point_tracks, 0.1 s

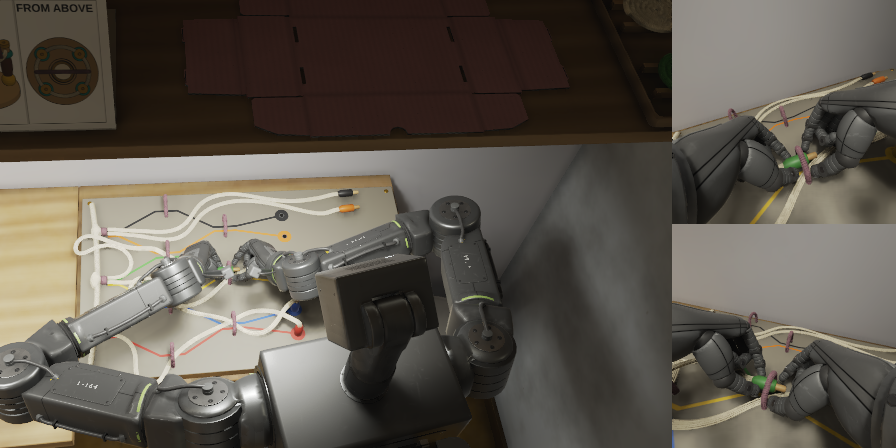R -194 87 1569, -68 46 58, -10 -83 54, 13, tips 12 22 104, 12 57 106, 5 36 62, -8 34 56, -18 32 50. L -225 88 1561, 32 42 85, 24 83 -51, 5, tips 13 -27 104, 13 -51 105, 6 -37 56, -8 -34 50, -18 -34 45. Base. Camera 1385, 14 -55 -82
0: (274.6, 240.5, 1.500)
1: (235.8, 275.3, 1.560)
2: (235.2, 260.8, 1.578)
3: (0.012, 0.022, 0.104)
4: (0.012, 0.057, 0.106)
5: (0.005, 0.036, 0.062)
6: (-0.008, 0.034, 0.056)
7: (-0.018, 0.032, 0.050)
10: (188.9, 243.8, 1.459)
11: (219.5, 274.2, 1.555)
12: (217.3, 263.3, 1.567)
13: (0.013, -0.027, 0.104)
14: (0.013, -0.051, 0.105)
15: (0.006, -0.037, 0.056)
16: (-0.008, -0.034, 0.050)
17: (-0.018, -0.034, 0.045)
base: (0.000, 0.000, 0.000)

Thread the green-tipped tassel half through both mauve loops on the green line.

0: (274.3, 240.7, 1.501)
1: (235.5, 275.3, 1.561)
2: (234.9, 261.0, 1.578)
3: (0.013, 0.022, 0.104)
4: (0.013, 0.057, 0.106)
5: (0.005, 0.037, 0.062)
7: (-0.018, 0.032, 0.049)
10: (193.0, 243.6, 1.461)
11: (223.2, 273.0, 1.557)
12: (221.4, 264.1, 1.568)
13: (0.014, -0.034, 0.102)
14: (0.014, -0.045, 0.104)
16: (-0.008, -0.035, 0.050)
